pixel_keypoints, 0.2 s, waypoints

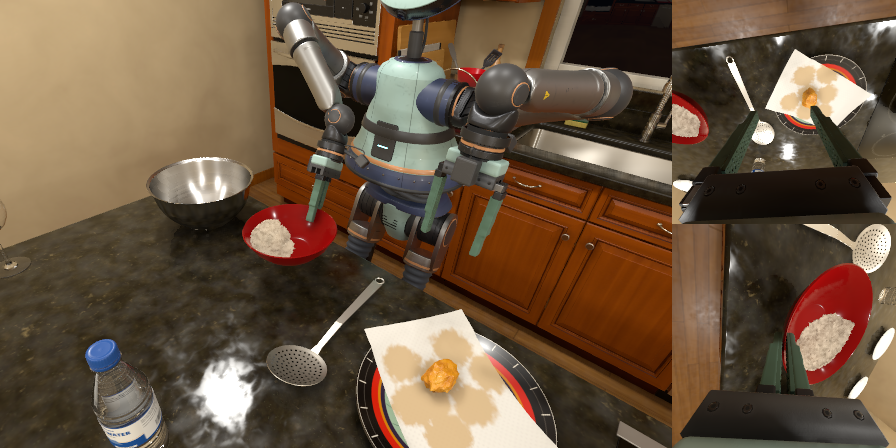R -54 -17 879, -27 95 12, -46 -2 -89, 5. L 186 19 614, -17 88 44, 73 41 -54, 77. Camera 576, 4 -83 -55

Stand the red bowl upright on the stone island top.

R491440527479512521475512529 L661487426664617428604570434
